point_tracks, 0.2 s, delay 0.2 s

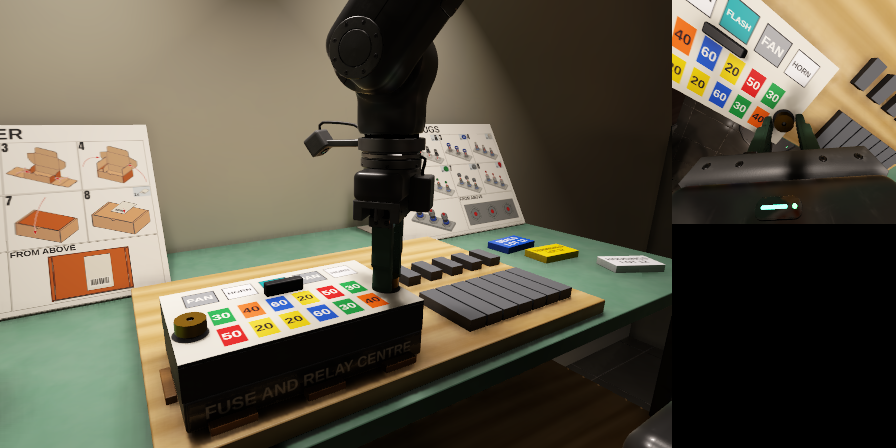R 58 56 453, 0 97 25, 36 -23 90, 33. Camera 270, 0 -97 -25
0: (389.6, 166.5, 0.423)
1: (380.1, 280.9, 0.429)
2: (391.6, 264.8, 0.477)

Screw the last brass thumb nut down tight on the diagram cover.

0: (389.7, 167.9, 0.423)
1: (380.1, 282.4, 0.429)
2: (391.8, 266.1, 0.476)
